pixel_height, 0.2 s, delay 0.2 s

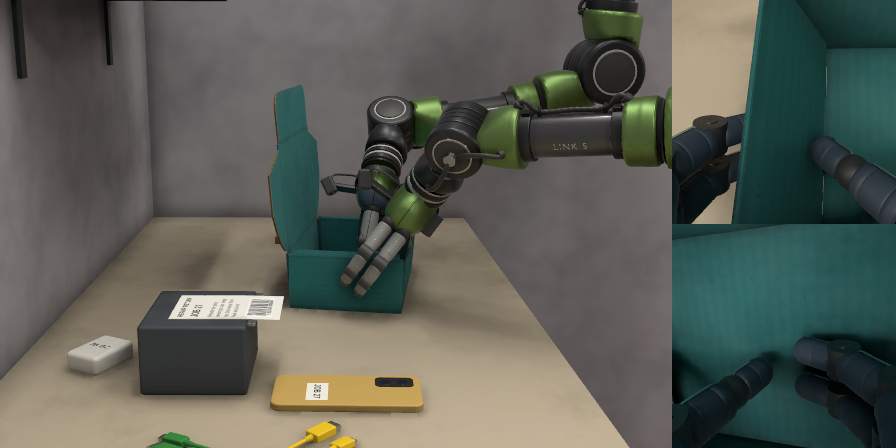R 42 340 1156, -17 96 -24, 10 26 96, 12, tips 0 -15 146, 12 15 146, -12 13 145. L 31 321 1043, -59 80 -8, 15 20 97, 28, tips 0 25 144, 12 -21 146, -12 -20 146. Base. Camera 363, 0 23 97, 100 0 0

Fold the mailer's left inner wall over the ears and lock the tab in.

R364273014500500500514t500500500i500500500m500529507 L356282038493500501478t500490498i500509498m500508498
